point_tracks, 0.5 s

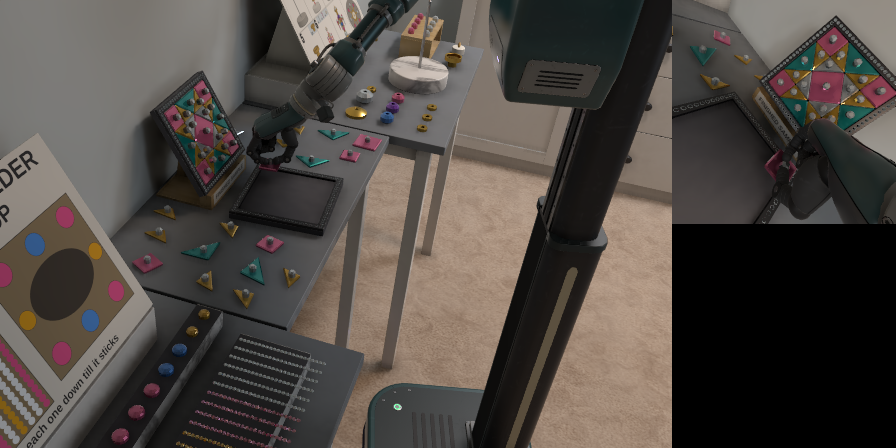R -139 -123 1491, -13 80 58, -98 -2 -20, 2, tips 17 34 106, 18 58 108, 6 45 65, -10 42 58, -22 41 52. Base. Camera 1640, 8 -80 -60
0: (273.2, 112.6, 1.421)
1: (273.8, 164.1, 1.493)
2: (263.3, 163.7, 1.489)
3: (0.017, 0.034, 0.106)
4: (0.018, 0.058, 0.108)
5: (0.006, 0.045, 0.065)
6: (-0.010, 0.042, 0.058)
7: (-0.022, 0.041, 0.052)
base: (0.000, 0.000, 0.000)

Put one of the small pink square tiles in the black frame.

0: (271.7, 120.6, 1.430)
1: (272.0, 171.4, 1.502)
2: (262.5, 171.1, 1.498)
3: (0.017, 0.037, 0.105)
4: (0.019, 0.054, 0.106)
7: (-0.021, 0.041, 0.053)
